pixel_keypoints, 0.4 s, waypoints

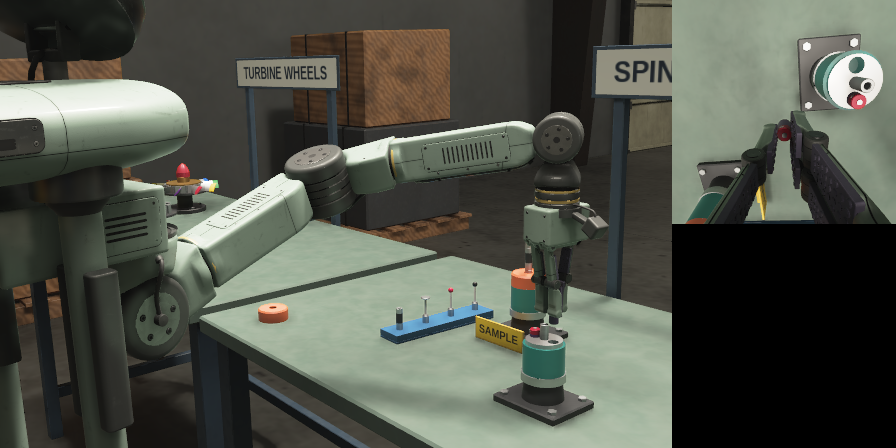R 326 116 1173, 3 98 21, -85 14 -50, 12. Base. Camera 502, -3 -98 -21

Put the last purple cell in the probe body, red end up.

R720481425721605426714610427 B500500500
